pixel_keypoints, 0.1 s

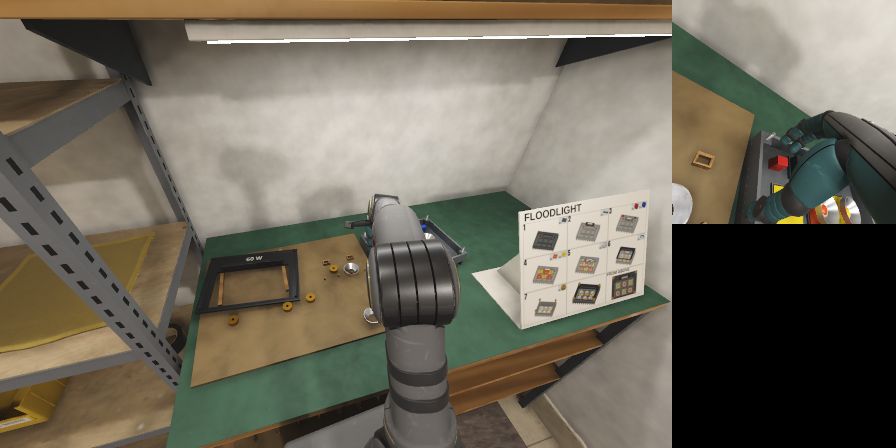R 102 43 782, -3 77 64, 11 -63 76, 67, tips 13 0 104, 18 79 105, 3 79 105. Base. Camera 619, 0 -79 -62

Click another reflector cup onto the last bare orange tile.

R538471500532537496533505504t500500500i500500500m499500500 B503550500
